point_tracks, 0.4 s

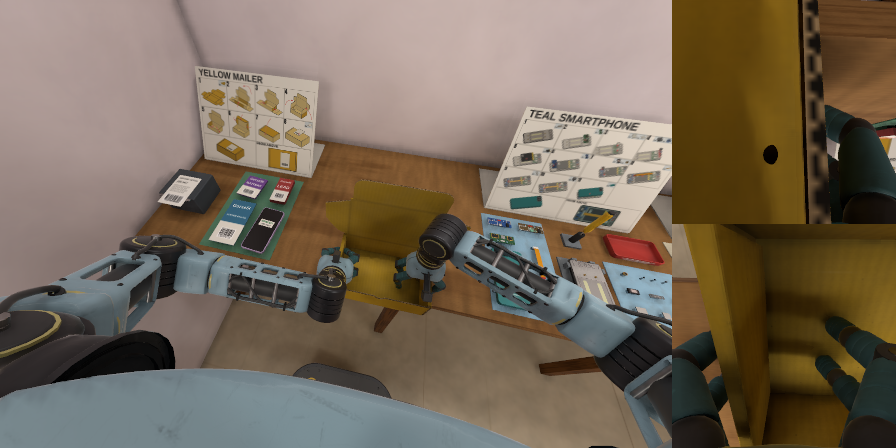R 208 150 643, 3 57 82, -98 -15 14, 62, tips 18 -38 131, 19 40 131, -19 36 131, -19 -37 131. L 10 89 668, 13 -21 97, -98 -16 10, 11, tips 19 8 129, 19 -19 129, -19 -15 129, -19 7 130. Base. Head 12 55. Camera 629, 1 -57 -82
0: (426.9, 259.7, 0.545)
1: (430.6, 283.1, 0.637)
2: (398.5, 277.4, 0.649)
3: (0.018, -0.038, 0.131)
4: (0.019, 0.040, 0.131)
5: (-0.019, 0.036, 0.131)
6: (-0.019, -0.037, 0.131)
10: (332.7, 274.0, 0.551)
11: (333.2, 254.9, 0.669)
12: (344.3, 256.8, 0.666)
13: (0.019, 0.008, 0.129)
14: (0.019, -0.019, 0.129)
15: (-0.019, -0.015, 0.129)
16: (-0.019, 0.007, 0.130)
base: (0.000, 0.000, 0.000)
head: (0.209, 0.959)

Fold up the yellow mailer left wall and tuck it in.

0: (434.1, 246.8, 0.500)
1: (439.0, 274.8, 0.590)
2: (402.8, 268.6, 0.605)
4: (0.019, 0.041, 0.132)
5: (-0.019, 0.041, 0.132)
6: (-0.019, -0.038, 0.131)
10: (333.4, 273.2, 0.555)
11: (335.6, 255.1, 0.673)
12: (342.8, 256.3, 0.671)
13: (0.019, -0.015, 0.115)
14: (0.019, 0.010, 0.114)
15: (-0.019, 0.018, 0.107)
16: (-0.019, -0.028, 0.103)
